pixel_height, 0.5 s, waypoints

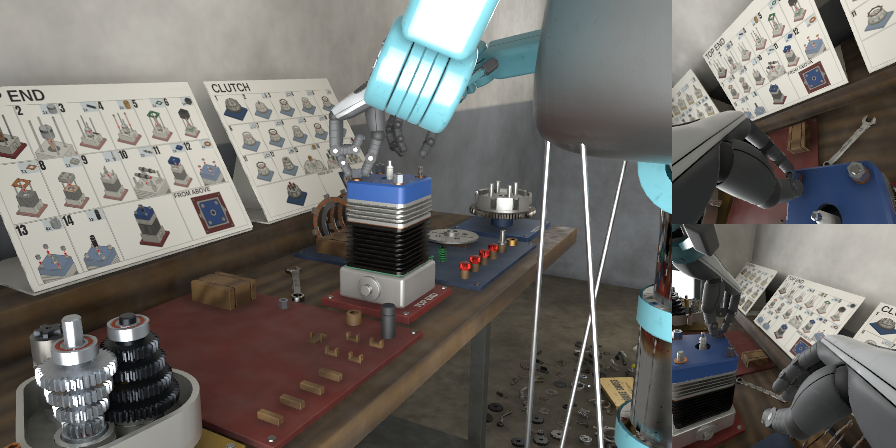R 133 129 1097, -14 86 -49, -98 -19 -5, 21, tips 15 29 125, 21 65 125, 4 65 125. L 30 137 923, 0 100 0, 100 0 -2, 2, tips 15 -35 125, 15 -61 126, 6 -44 74. Base. Camera 340, 0 23 97, 100 1 0

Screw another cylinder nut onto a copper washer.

R412147211500500500499t501501500i500500500m500500500 L356167203500554500498t502484494i503515495m500500496 B500500500
